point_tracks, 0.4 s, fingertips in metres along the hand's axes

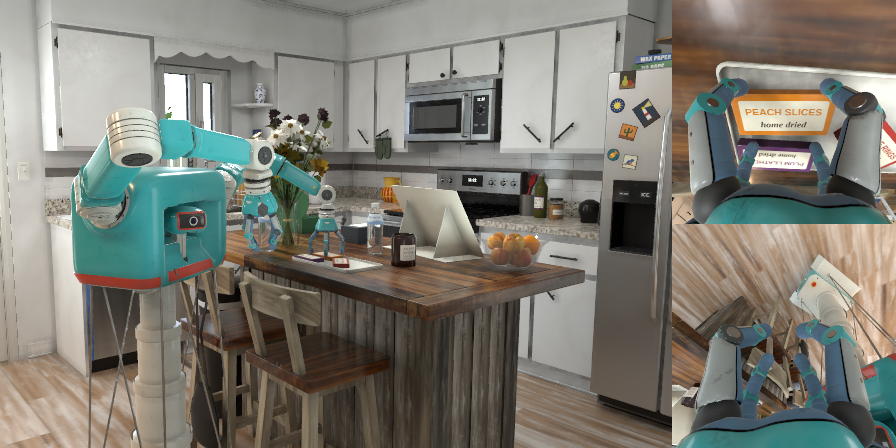R -172 46 1419, 6 95 30, -84 -11 53, 40, tips 0 -27 123, 26 0 123, 0 27 123, -26 0 123. L -35 101 2267, 0 99 12, 100 1 -3, 98, tips 0 56 123, 56 0 123, 0 -56 123, -56 0 123. Base. Camera 1340, 0 -99 -12
0: (257.5, 193.4, 1.383)
1: (272.4, 244.1, 1.404)
2: (252.7, 240.8, 1.435)
3 thumb: (0.000, -0.027, 0.123)
4 index: (0.026, 0.000, 0.123)
5 middle: (0.000, 0.027, 0.123)
6 ring: (-0.026, 0.000, 0.123)
10: (325.7, 218.2, 2.253)
11: (341.4, 249.9, 2.265)
12: (310.1, 249.7, 2.269)
13 thumb: (0.000, 0.056, 0.123)
14 index: (0.056, 0.000, 0.123)
15 middle: (0.000, -0.056, 0.123)
16 ring: (-0.056, 0.000, 0.123)
base: (0.000, 0.000, 0.000)

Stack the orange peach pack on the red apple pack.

0: (257.5, 193.5, 1.383)
1: (272.5, 244.2, 1.403)
2: (252.7, 240.8, 1.435)
4 index: (0.027, 0.000, 0.123)
6 ring: (-0.027, 0.000, 0.123)
10: (325.6, 222.9, 2.255)
11: (341.3, 254.5, 2.267)
12: (310.1, 254.3, 2.271)
14 index: (0.055, 0.000, 0.123)
15 middle: (0.000, -0.055, 0.123)
